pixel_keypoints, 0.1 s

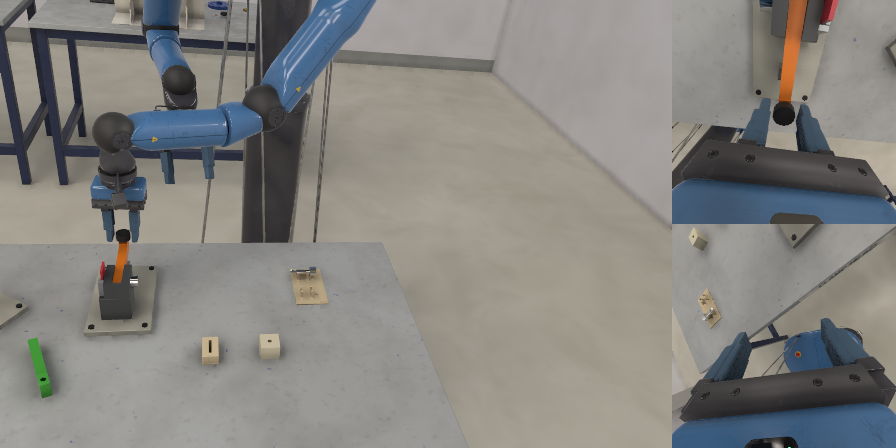R -343 -111 1359, 11 99 1, -96 10 28, 94. L -431 20 1175, -13 83 55, -98 -4 -18, 37. Base. Camera 827, 13 -83 -54

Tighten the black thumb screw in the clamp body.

R348352500 L283436500274518491301508509 B500500500
